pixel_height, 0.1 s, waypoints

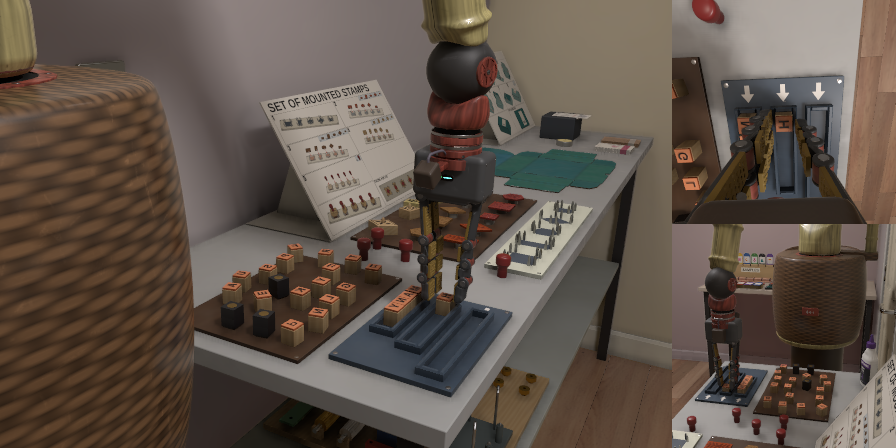R 149 349 795, 0 100 0, 86 0 -51, 27. Camera 395, 0 32 95, 100 -1 0

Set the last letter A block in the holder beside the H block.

R429270063500500501500
